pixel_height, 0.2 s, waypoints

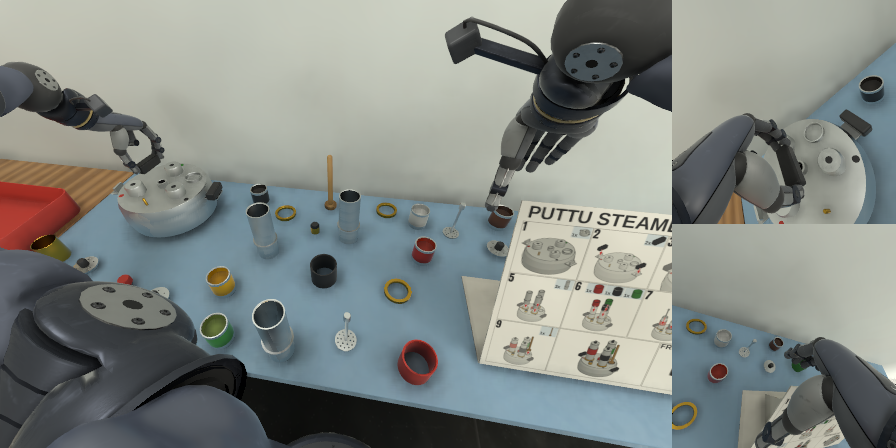R 234 227 314, 0 100 0, 57 0 82, 96, tips 15 -12 123, 21 106 124, 4 106 125, -13 107 122, -28 104 102. L -450 352 563, 1 100 0, -27 0 -96, 52, tips 16 -14 125, 24 -80 126, 7 -80 125, -10 -43 56, -22 -42 51. Base. Head 35 45. Camera 534, 0 71 71, 100 0 0

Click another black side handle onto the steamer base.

R503179308 L117164155501485501486t503463490i498519497m499518495r500500500l500500500 B500500500 E499500
